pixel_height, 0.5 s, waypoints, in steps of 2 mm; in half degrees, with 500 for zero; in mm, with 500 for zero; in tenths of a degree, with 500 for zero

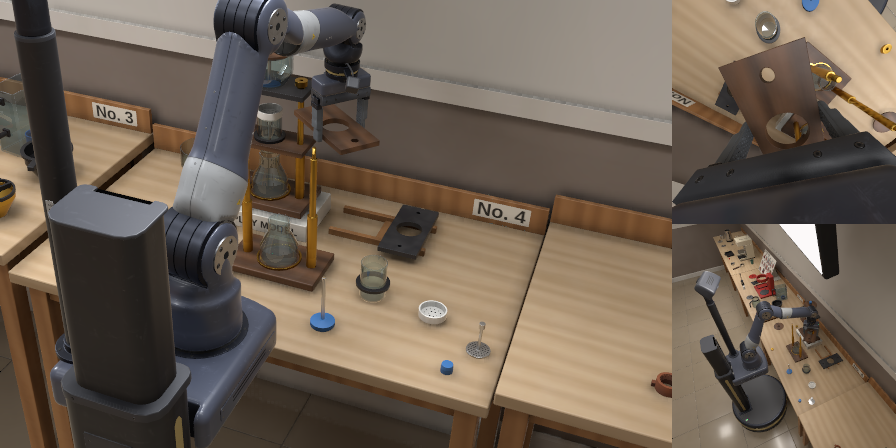R 37 821 1610, 0 100 0, -86 0 -50, 89. Base. Camera 1878, 2 55 84, 100 -4 0

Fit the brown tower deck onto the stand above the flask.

R297104564500430500490 B500500500
